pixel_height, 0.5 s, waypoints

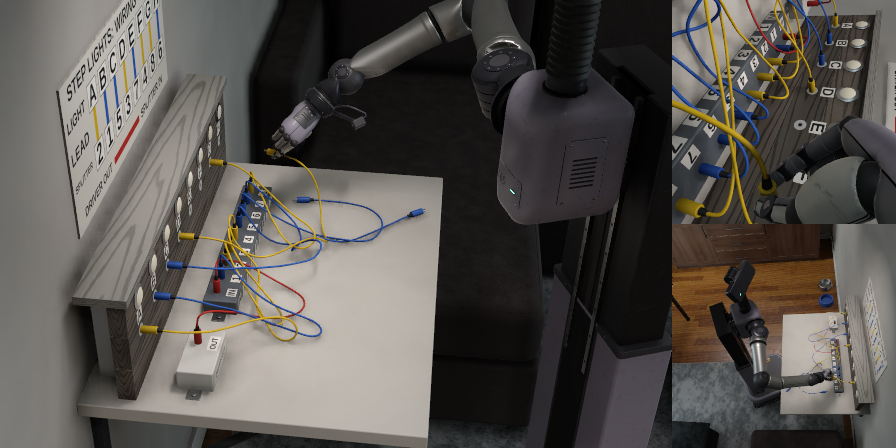R -97 1069 1806, -56 78 26, -43 -1 -90, 2, tips 11 29 105, 13 49 106, 6 38 53, -8 36 47. Base. Camera 1213, 1 57 82, 100 -2 0

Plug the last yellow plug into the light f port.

R226182107501463501498t502513496i502488496r500500500 B500500500
